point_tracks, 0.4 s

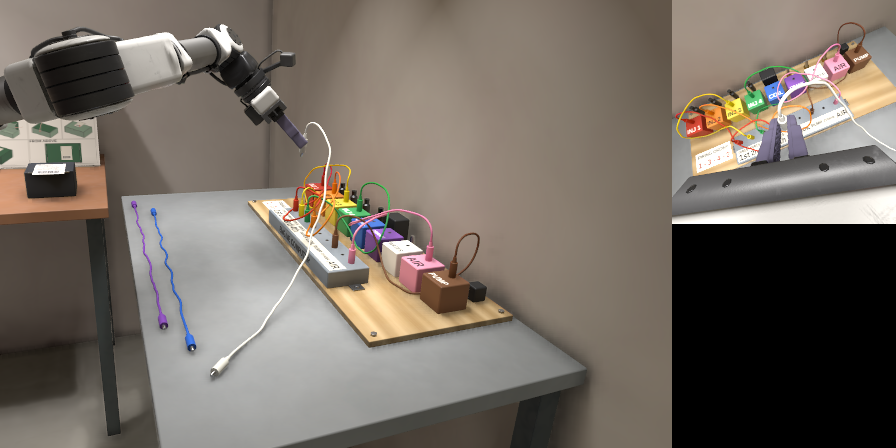R -73 -166 1043, 62 69 39, 20 34 -92, 11. Base. Camera 443, 6 -94 -33
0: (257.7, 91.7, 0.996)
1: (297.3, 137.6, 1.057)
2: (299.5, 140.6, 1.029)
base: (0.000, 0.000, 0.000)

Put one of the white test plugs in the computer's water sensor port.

0: (272.1, 140.9, 1.021)
1: (312.6, 176.3, 1.091)
2: (316.0, 178.9, 1.074)
